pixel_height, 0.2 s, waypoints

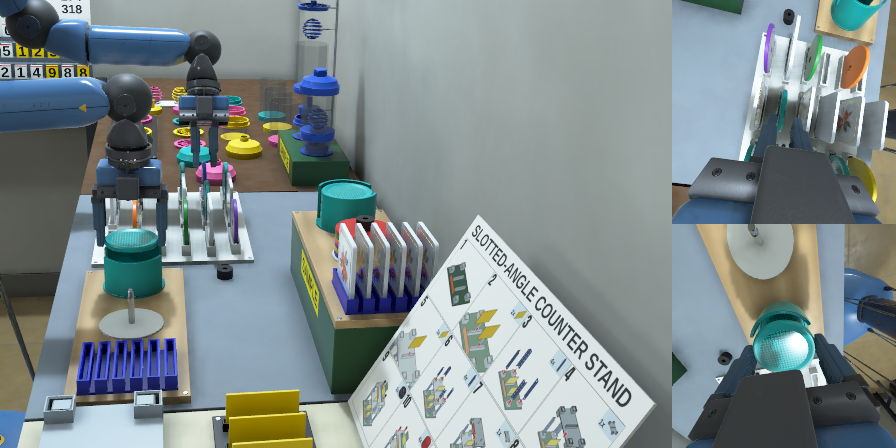R -298 540 1279, 0 100 0, -99 0 -14, 84. L -227 511 1607, 9 87 -49, -98 -1 -19, 22. Base. Camera 630, 2 37 93, 100 -5 0

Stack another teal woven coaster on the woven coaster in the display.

R131238086500500500490 L204162113500500500500 B500499500
